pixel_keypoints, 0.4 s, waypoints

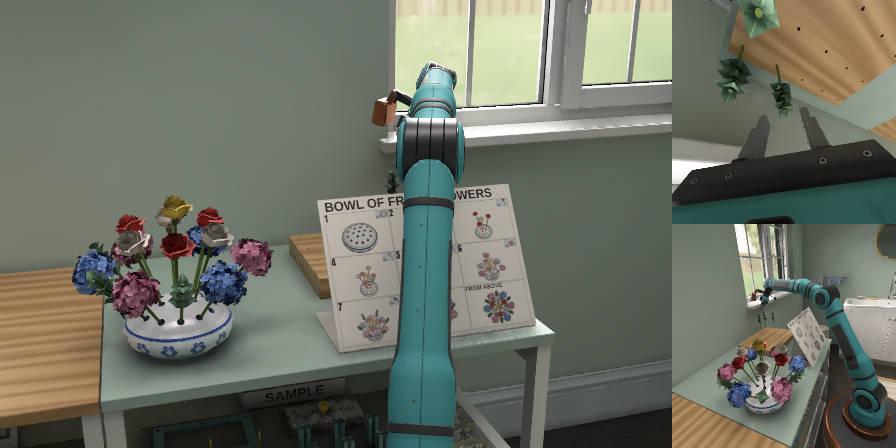R 168 -165 1910, -35 81 47, -49 27 -83, 43. Base. Camera 1423, -1 -95 -30

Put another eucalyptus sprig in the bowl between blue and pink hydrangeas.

R573371514560426515549435512 B500500500
